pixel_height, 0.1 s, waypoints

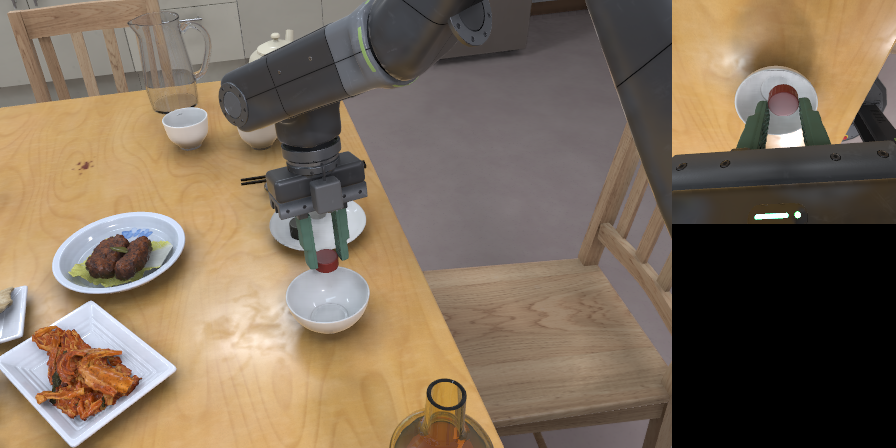R -38 487 606, 6 99 -16, 93 0 38, 31. Camera 579, -3 59 81, 100 5 0

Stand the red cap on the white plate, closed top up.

R329224085500510500498
